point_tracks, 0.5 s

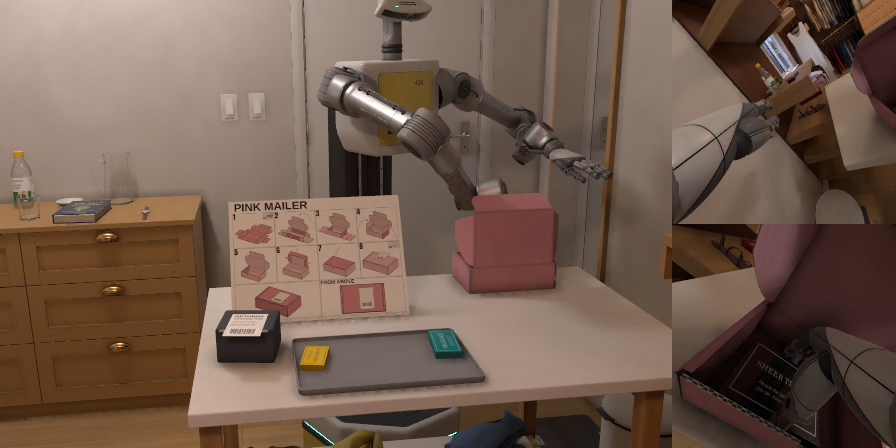R 469 137 1890, 2 97 24, 13 24 -96, 96, tips 9 -8 133, 25 105 137, 7 104 136, -11 105 131. L 710 -93 2068, 19 98 -9, -42 17 89, 40, tips 30 -104 101, 29 -155 104, 4 -165 111, -19 -156 105. Base. Camera 633, -2 -97 -25
0: (510.1, 230.8, 1.861)
1: (500.5, 267.2, 1.946)
2: (516.2, 280.5, 1.834)
3: (0.009, -0.008, 0.133)
4: (0.025, 0.105, 0.137)
5: (0.007, 0.104, 0.136)
6: (-0.011, 0.105, 0.131)
10: (565.7, 152.2, 2.079)
11: (567.5, 193.5, 2.094)
12: (582.0, 189.3, 2.041)
13: (0.030, -0.104, 0.101)
14: (0.029, -0.155, 0.104)
15: (0.004, -0.165, 0.111)
16: (-0.019, -0.156, 0.105)
base: (0.000, 0.000, 0.000)

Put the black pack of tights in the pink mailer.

0: (510.6, 221.7, 1.853)
1: (500.5, 258.2, 1.941)
2: (517.1, 271.9, 1.823)
3: (0.009, -0.011, 0.133)
4: (0.025, 0.111, 0.135)
5: (0.007, 0.111, 0.136)
6: (-0.011, 0.111, 0.131)
10: (565.7, 152.3, 2.079)
11: (567.5, 193.5, 2.094)
12: (582.1, 189.4, 2.041)
13: (0.031, -0.104, 0.101)
15: (0.005, -0.164, 0.111)
